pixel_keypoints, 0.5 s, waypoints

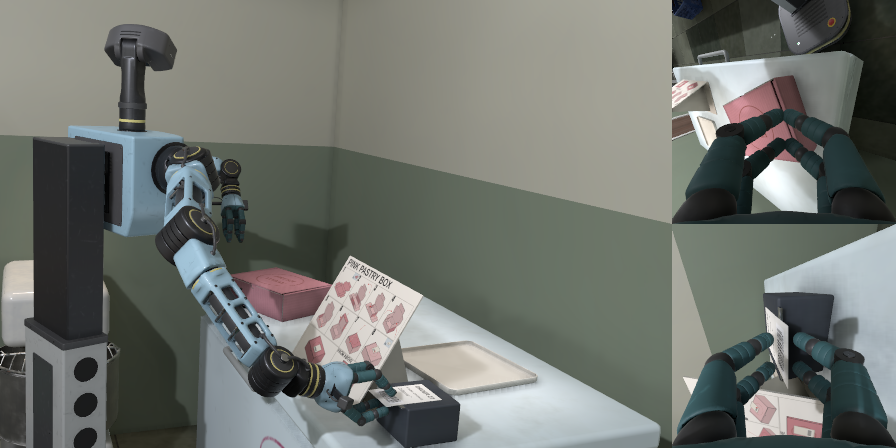R 82 315 1345, 85 30 43, -35 94 5, 19, tips 19 -18 131, 19 18 131, -19 18 131, -19 -18 131. L -305 40 2232, 14 91 -39, -32 41 85, 0, tips 18 6 130, 19 -7 131, -19 -5 130, -19 8 130. Base. Camera 612, 6 -98 -17

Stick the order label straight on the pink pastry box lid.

R487736500546747500541765500t500509500i500492500m500492500r500506500 L396465500t500498500i500503498m500504499r500497499 B500500500
